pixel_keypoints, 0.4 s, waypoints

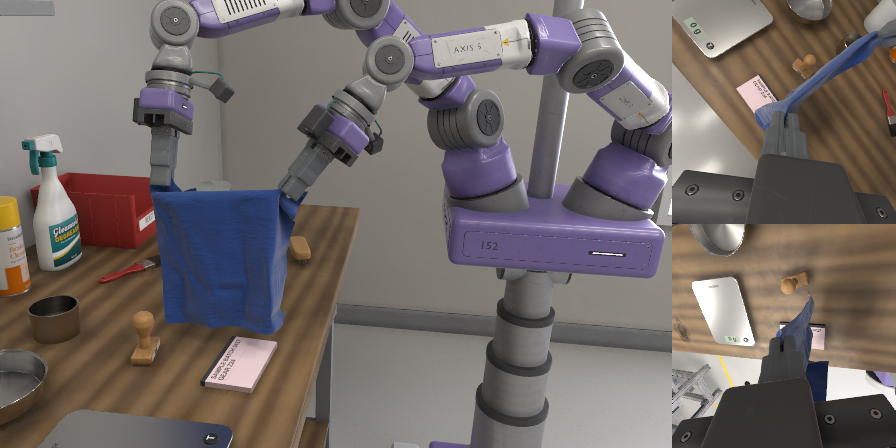R -257 -68 864, -8 100 0, 8 1 100, 2. L -64 -52 842, -62 79 2, -53 -43 73, 2. Camera 1404, 3 -94 -34

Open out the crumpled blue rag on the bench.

R332310500324429503328431498 L506346500450439502460450498
